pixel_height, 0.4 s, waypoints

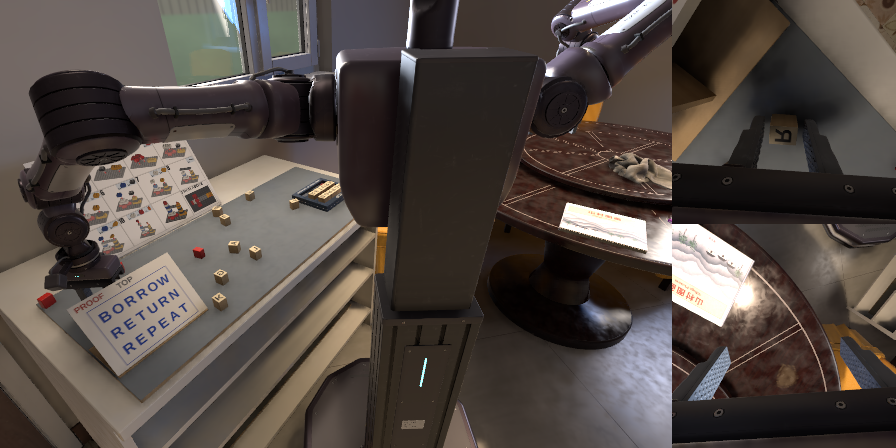R 602 302 966, 0 100 0, -100 0 -3, 110. L -502 545 537, 0 100 0, -100 0 -8, 38. Base. Camera 582, -1 53 85, 100 1 0

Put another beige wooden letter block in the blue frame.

R551128279 L105306037500500500462 B500500500
